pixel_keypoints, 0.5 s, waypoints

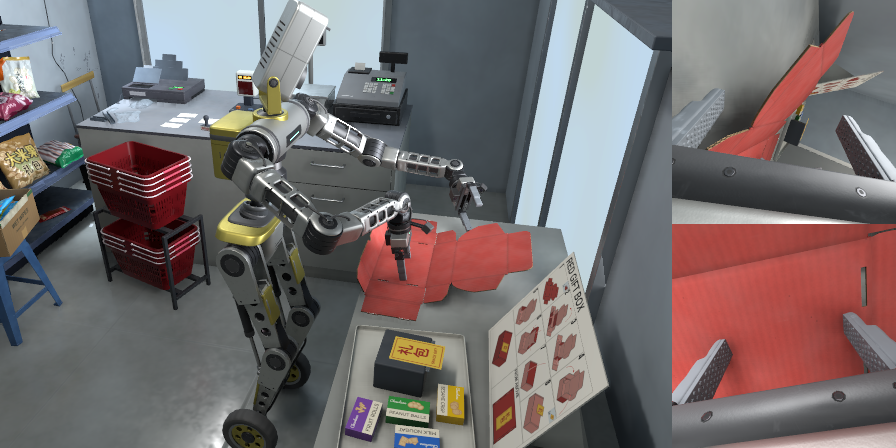R 204 122 1670, 17 88 45, -21 48 -85, 109. L 438 -27 1799, 16 75 -64, 7 -65 -75, 110. Base. Camera 1801, 1 -87 -49

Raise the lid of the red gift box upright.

R562513504569548506564585502 L631460467648481465638522467 B500500500
